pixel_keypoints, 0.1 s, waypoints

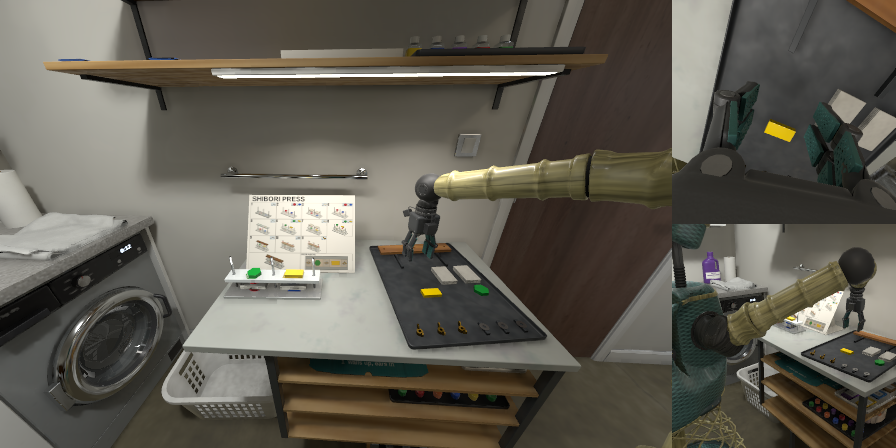R 284 100 779, -1 91 42, 98 -9 20, 66. Base. Camera 539, 0 -91 -43

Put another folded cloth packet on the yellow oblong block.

R603499515586547515607543513
